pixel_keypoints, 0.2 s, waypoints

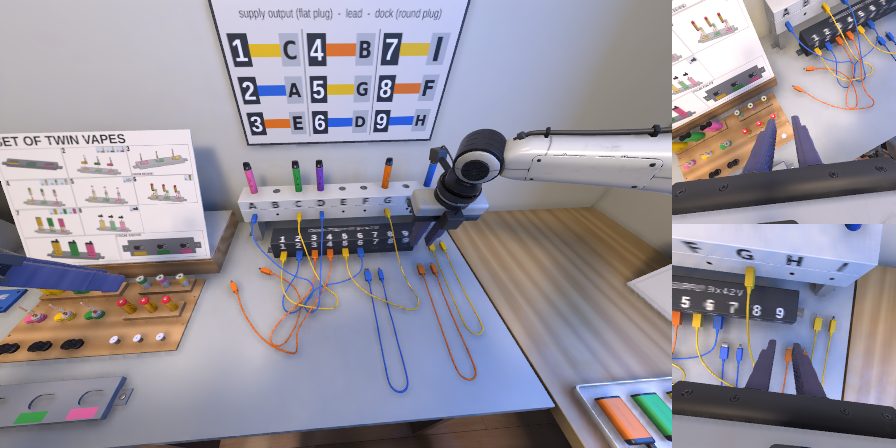R 209 39 549, -1 54 84, 100 -2 3, 27. L -345 82 330, 14 35 92, 96 19 -22, 26. Base. Head -4 42. Camera 498, 0 -74 -67

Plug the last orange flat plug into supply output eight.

R610509509580547507599546506 L139559503278587502256576502 B500500500 E500500
